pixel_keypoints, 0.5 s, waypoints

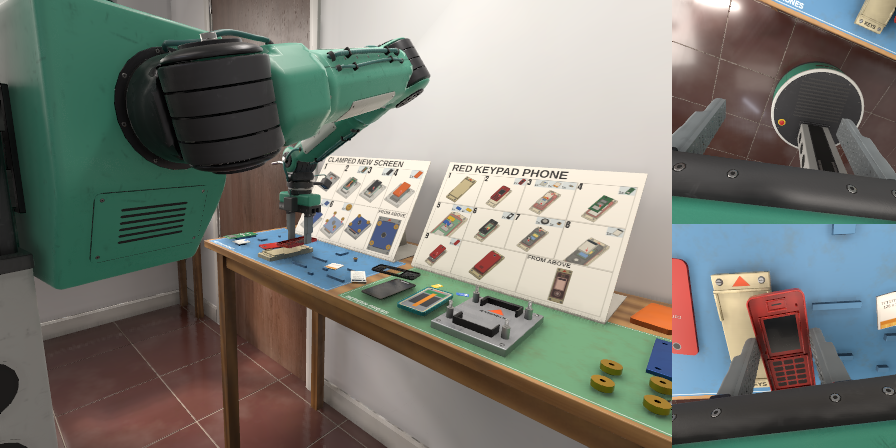R -99 36 1021, -3 98 20, 78 15 -60, 49. L -370 -168 951, -3 98 21, 82 14 -56, 110. Base. Camera 305, 3 -98 -21

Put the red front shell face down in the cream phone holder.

R461459506454520507468527506 L352326499370401500339398500 B500500500
